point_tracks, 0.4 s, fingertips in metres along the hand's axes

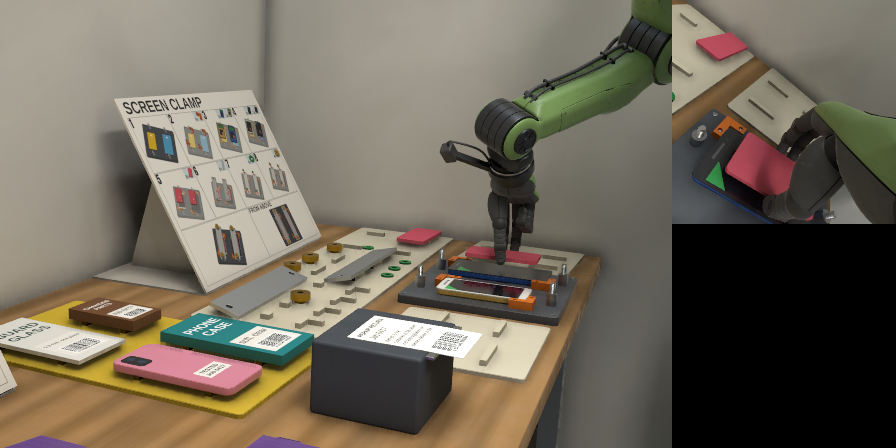R 259 40 1295, 0 98 20, 38 -19 91, 48, tips 15 14 124, 24 77 125, 6 77 125, -10 43 55. Base. Camera 345, 4 -98 -20
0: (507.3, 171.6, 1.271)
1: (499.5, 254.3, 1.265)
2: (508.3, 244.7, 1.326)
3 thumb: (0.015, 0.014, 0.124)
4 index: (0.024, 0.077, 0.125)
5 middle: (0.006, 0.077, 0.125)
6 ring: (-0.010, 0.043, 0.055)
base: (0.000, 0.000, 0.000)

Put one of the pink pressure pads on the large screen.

0: (505.9, 175.0, 1.272)
1: (499.0, 256.6, 1.272)
2: (506.1, 248.9, 1.320)
3 thumb: (0.014, 0.023, 0.123)
4 index: (0.023, 0.072, 0.125)
5 middle: (0.006, 0.072, 0.124)
base: (0.000, 0.000, -0.001)
